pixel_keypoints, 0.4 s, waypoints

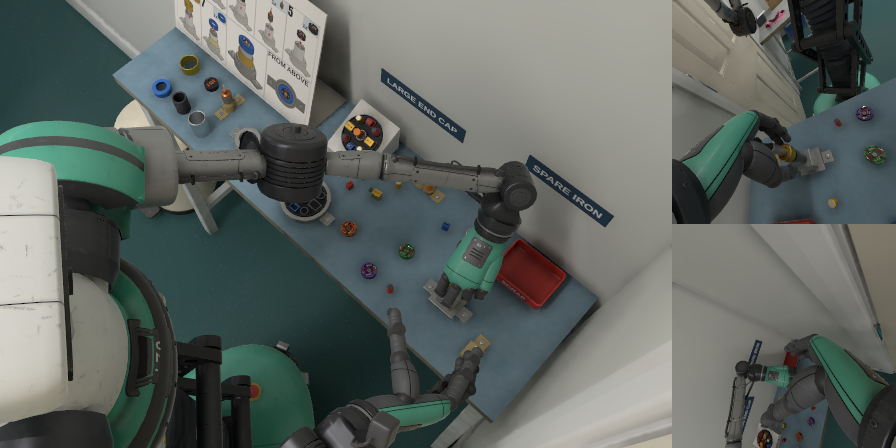R 119 138 799, 25 -77 58, 85 46 25, 96, tips 15 -12 123, 21 106 124, 4 106 125, -13 107 122, -28 104 102. L 201 97 1113, 3 41 91, 54 -77 33, 33, tips 15 -23 124, 24 -71 126, 6 -71 125, -10 -40 66, -21 -39 60. Base. Camera 1166, -3 -41 -91

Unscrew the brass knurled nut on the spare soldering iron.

R579810500557639500635698500 L628545500623571498612598502t500495500i500511500m500508500l500500500 B501500500
